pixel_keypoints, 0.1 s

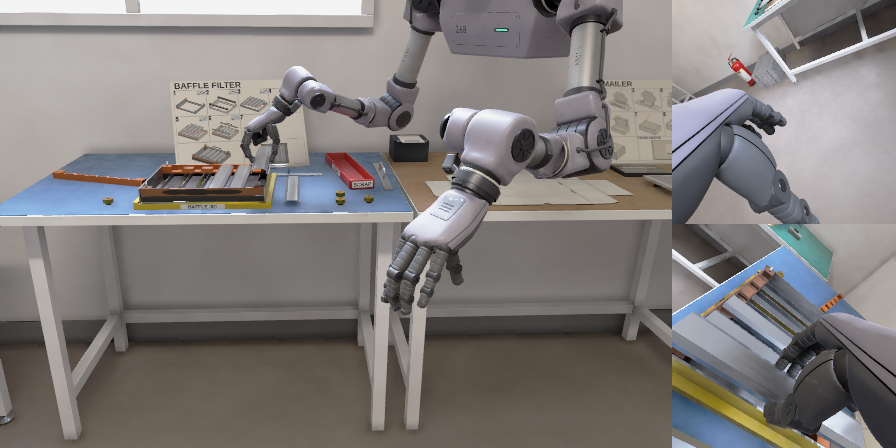R -201 -181 1496, -1 94 35, -100 1 -6, 36, tips 15 22 124, 23 72 125, 5 72 125, -12 43 56, -28 40 51. L 123 87 756, -1 94 34, 84 -18 51, 96, tips 15 12 123, 26 -105 124, 5 -106 125, -16 -106 122, -40 -102 103. Base. Camera 1225, 1 -94 -34

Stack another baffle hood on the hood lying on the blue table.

R443341506452408505437407506t501512498i500494499m500495499r500500500l500499501 L594469500619578500555608500 B500500500
